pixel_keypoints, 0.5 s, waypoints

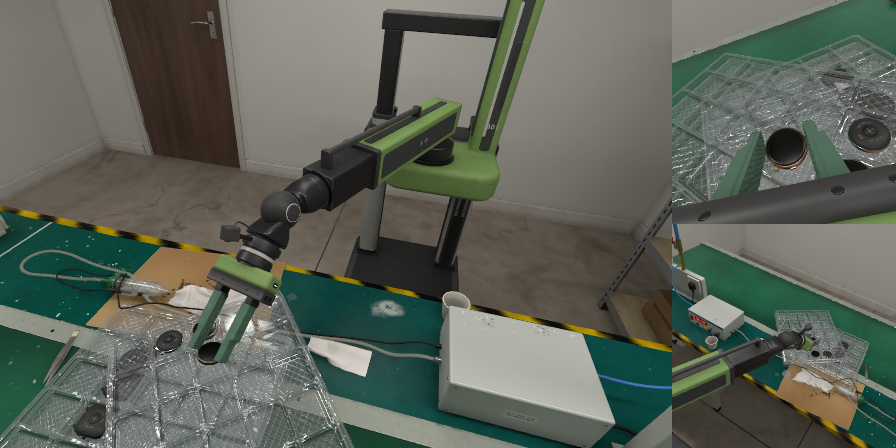R -202 199 573, -40 87 -29, -89 -29 34, 42. Camera 1346, 4 -81 -59

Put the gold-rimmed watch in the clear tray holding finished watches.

R404592496390710507354680516
